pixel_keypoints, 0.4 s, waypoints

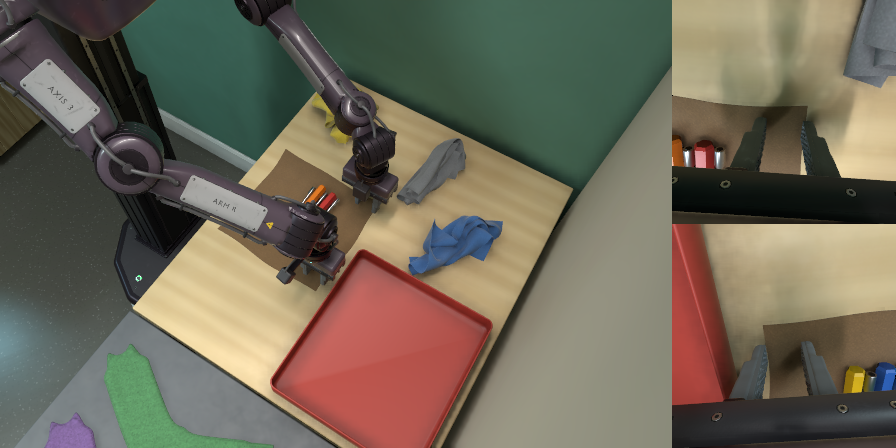R -42 104 1244, -2 48 88, -84 -48 24, 32. L 70 -48 1333, -2 48 88, 84 48 -25, 33. Base. Camera 1957, 2 -48 -88

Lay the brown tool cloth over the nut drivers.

R476534502 L533422500 B500500500
